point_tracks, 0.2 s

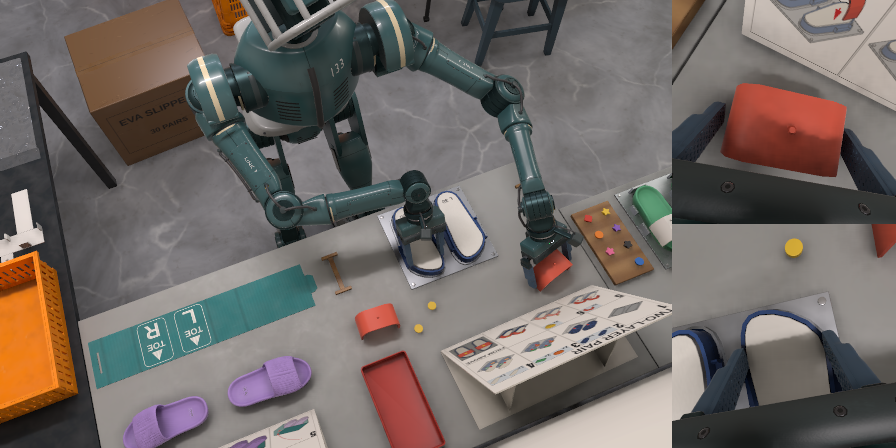R 223 76 1413, 21 77 60, -93 34 -12, 73. L 534 113 1409, 35 74 57, -80 55 -22, 110. Base. Camera 1364, -4 -43 -90
0: (418.5, 216.1, 1.341)
1: (441.1, 247.0, 1.419)
2: (407.1, 259.9, 1.408)
10: (542.0, 232.9, 1.341)
11: (529.8, 283.1, 1.395)
12: (567.3, 253.5, 1.424)
base: (0.000, 0.000, 0.000)

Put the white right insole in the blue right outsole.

0: (418.3, 216.8, 1.342)
1: (442.8, 246.6, 1.421)
2: (405.1, 261.0, 1.409)
10: (542.0, 232.6, 1.341)
11: (533.1, 280.4, 1.397)
12: (564.2, 256.0, 1.422)
